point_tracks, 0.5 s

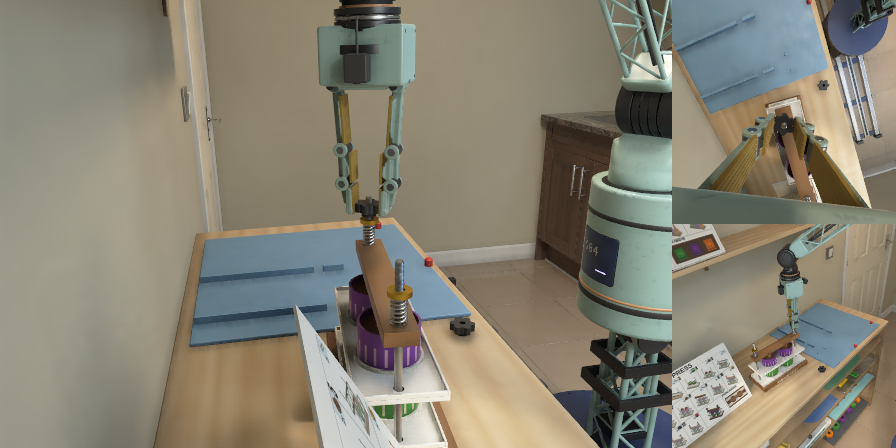R 49 -40 820, 3 95 32, 95 8 -31, 37. Camera 486, -3 -95 -32
0: (367.0, 114.2, 0.781)
1: (349.5, 194.6, 0.829)
2: (386.3, 197.0, 0.811)

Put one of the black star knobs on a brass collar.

0: (367.7, 114.2, 0.781)
1: (354.1, 193.1, 0.836)
2: (381.7, 198.6, 0.804)
